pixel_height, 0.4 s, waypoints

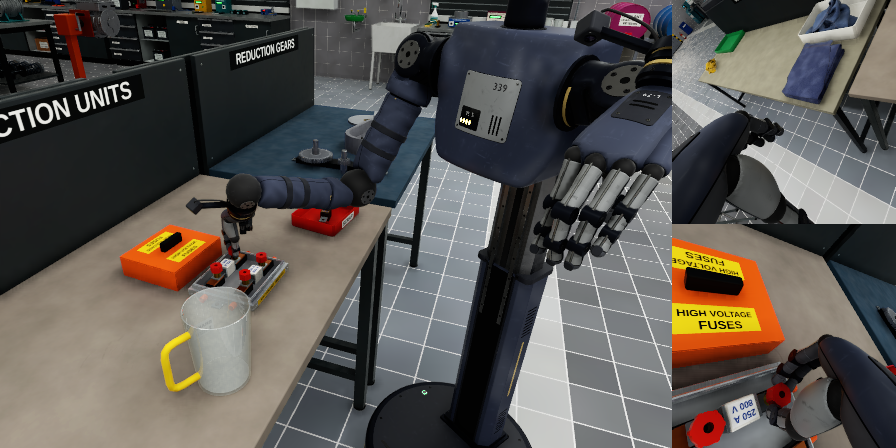R -238 597 963, 0 100 -1, -39 0 92, 20, tips 15 28 124, 24 63 126, 6 63 125, -10 43 56, -22 41 51. L 243 212 392, 0 100 0, 82 0 58, 96, tips 15 12 123, 21 -106 124, 4 -106 125, -13 -107 122, -28 -104 102. Base. Camera 659, 1 48 88, 100 -2 0

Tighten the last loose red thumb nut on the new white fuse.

R233247063500504500508t500495500i500504500m500504501r500500500l500500500 L581227446500500500500 B500500500
